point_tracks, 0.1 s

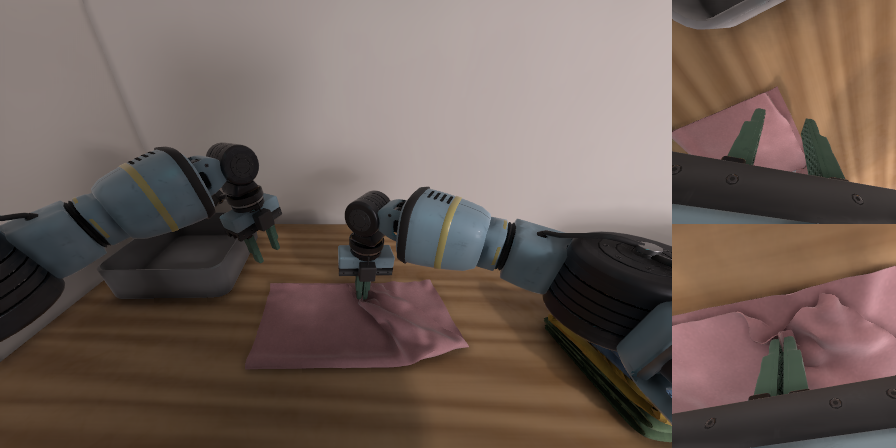R 60 160 521, -1 87 50, 100 -1 3, 2. L -161 62 521, 13 83 55, 56 -52 65, 40. Base. Head 0 30. Camera 1182, 0 -87 -50
0: (364.6, 250.1, 0.461)
1: (356.0, 291.8, 0.521)
2: (365.7, 291.6, 0.521)
10: (248.2, 204.7, 0.455)
11: (275.3, 242.3, 0.540)
12: (255.5, 257.6, 0.501)
base: (0.000, 0.000, 0.000)
head: (0.000, 0.523)

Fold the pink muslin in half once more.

0: (364.7, 250.9, 0.462)
1: (353.8, 292.5, 0.521)
2: (368.1, 292.2, 0.522)
10: (248.4, 204.6, 0.455)
11: (275.4, 242.3, 0.540)
12: (255.7, 257.6, 0.501)
